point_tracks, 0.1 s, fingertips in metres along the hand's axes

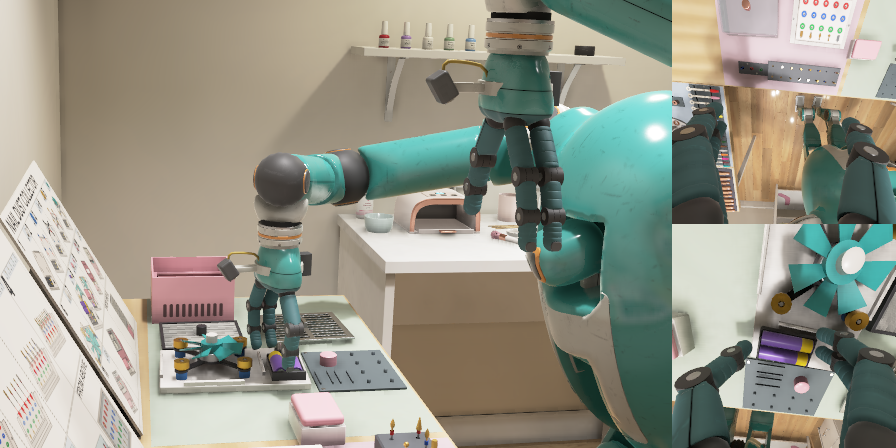R -82 170 1271, -5 98 22, -44 -21 87, 71, tips 0 -44 145, 12 43 147, -12 44 147. L 154 -8 851, -4 98 21, -25 -22 94, 126, tips 0 75 145, 12 -74 147, -12 -74 147. Base. Camera 481, 4 -98 -21
0: (277.8, 262.5, 1.245)
1: (287.8, 358.5, 1.231)
2: (262.6, 336.5, 1.310)
3 thumb: (0.000, -0.044, 0.145)
4 index: (0.012, 0.043, 0.147)
5 middle: (-0.012, 0.044, 0.147)
10: (514.1, 82.8, 0.826)
11: (472.3, 199.4, 0.920)
12: (539.3, 232.7, 0.782)
13 thumb: (0.000, 0.075, 0.145)
14 index: (0.012, -0.074, 0.147)
15 middle: (-0.012, -0.074, 0.147)
base: (0.000, 0.000, 0.000)

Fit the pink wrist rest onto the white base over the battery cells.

0: (280.9, 255.1, 1.230)
1: (297.2, 351.2, 1.221)
2: (259.3, 331.3, 1.290)
3 thumb: (0.000, -0.045, 0.145)
4 index: (0.012, 0.044, 0.147)
5 middle: (-0.012, 0.043, 0.147)
10: (514.1, 82.9, 0.826)
11: (472.3, 199.5, 0.920)
12: (539.3, 232.9, 0.782)
